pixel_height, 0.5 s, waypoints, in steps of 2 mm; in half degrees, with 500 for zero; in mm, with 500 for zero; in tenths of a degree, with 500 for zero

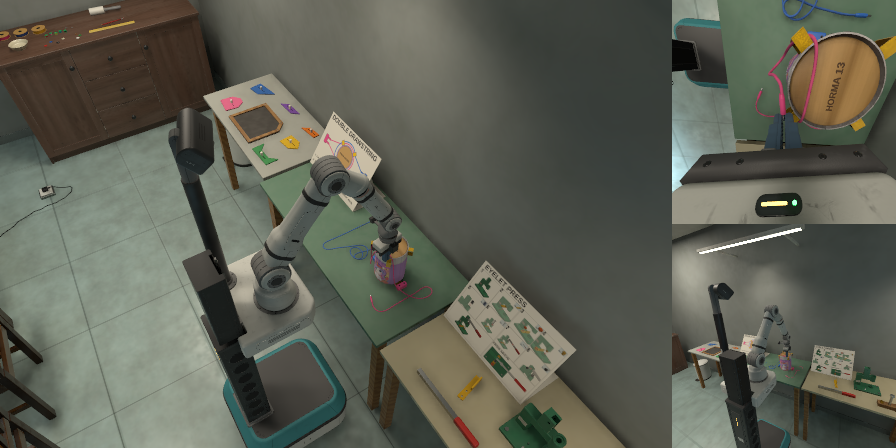R 166 1507 1132, 0 100 -1, 76 0 65, 3. Base. Camera 1718, -1 76 66, 100 2 0

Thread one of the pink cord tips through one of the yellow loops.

R391254099500472500497 B500500500
